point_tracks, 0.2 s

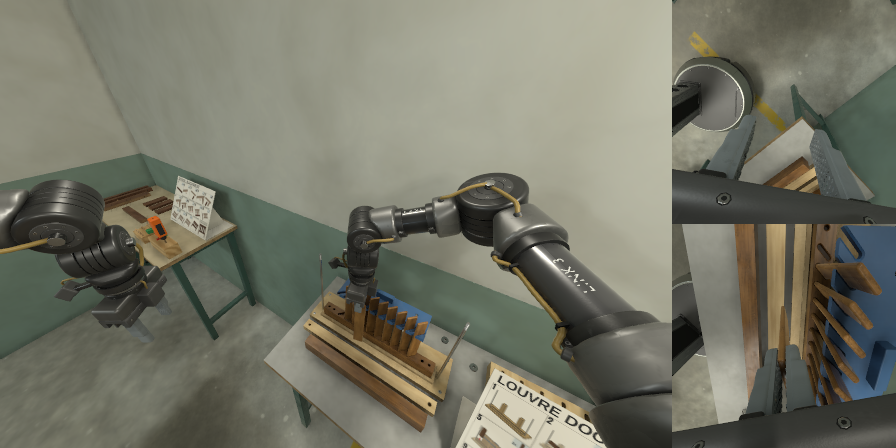R 67 243 662, 1 83 55, 33 -53 78, 6. L -392 216 488, 0 83 56, -2 -56 83, 52. Base. Camera 837, 0 -83 -56
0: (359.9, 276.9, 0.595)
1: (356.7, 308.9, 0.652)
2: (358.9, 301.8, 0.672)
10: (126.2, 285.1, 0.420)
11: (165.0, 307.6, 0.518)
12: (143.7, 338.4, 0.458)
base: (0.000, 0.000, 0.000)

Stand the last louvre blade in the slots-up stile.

0: (341.3, 265.9, 0.639)
1: (340.6, 295.8, 0.698)
2: (341.0, 290.6, 0.715)
10: (126.0, 285.2, 0.420)
11: (165.0, 307.7, 0.517)
12: (143.6, 338.5, 0.458)
